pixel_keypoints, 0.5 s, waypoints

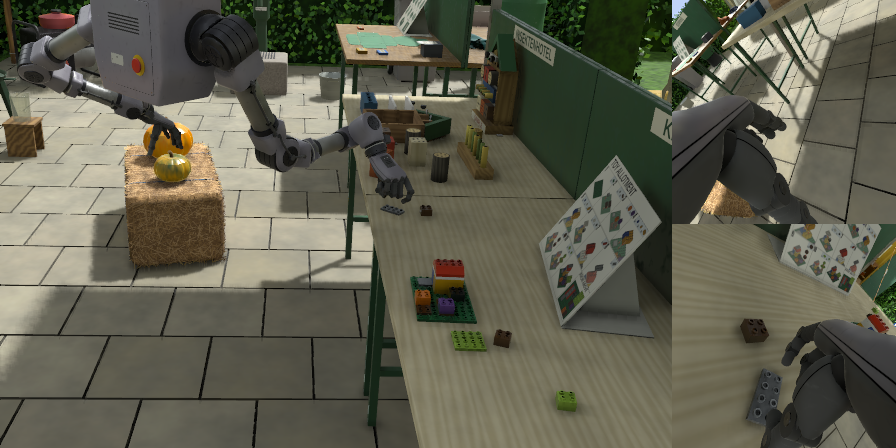R 162 -67 2107, -3 92 40, 69 30 -65, 33, tips 16 13 112, 24 80 113, 5 43 74, -11 40 66, -27 38 60. L -575 -253 2475, -4 91 40, -67 27 -69, 96, tips 15 12 123, 26 -105 124, 5 -106 125, -16 -106 122, -40 -102 103. Base. Camera 819, 4 -91 -40

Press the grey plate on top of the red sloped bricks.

R558418504548473502560480505t500500500i501500500m500500500r500500500l500500500 L327335500 B500500500
